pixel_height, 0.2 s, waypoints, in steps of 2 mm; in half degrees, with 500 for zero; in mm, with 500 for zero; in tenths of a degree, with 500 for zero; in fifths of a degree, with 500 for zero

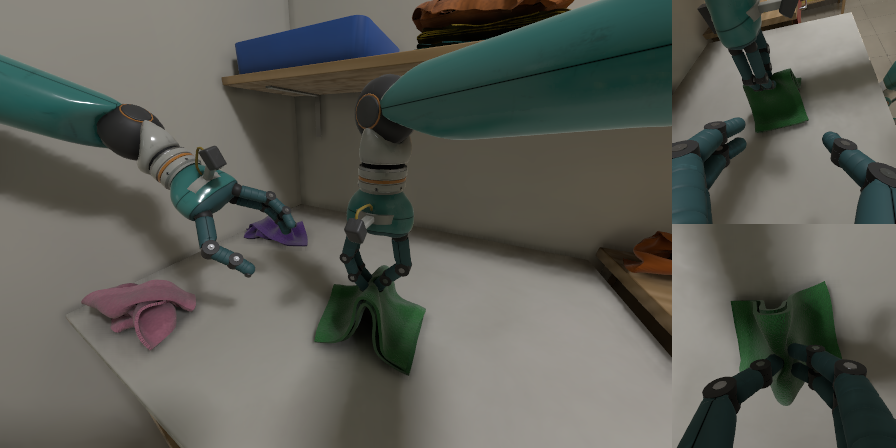R 59 223 284, 1 100 1, -88 0 47, 5, tips 0 -9 145, 12 12 147, -12 14 147. L -105 165 299, 74 65 -15, -41 27 -87, 79, tips 0 49 145, 12 -47 147, -12 -47 147. Base. Head 26 24. Camera 1073, 0 41 91, 100 0 0

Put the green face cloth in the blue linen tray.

R374268435501504501495t500508497i500494498m500492497 L265238457495500496501t500499500i500500500m500500500
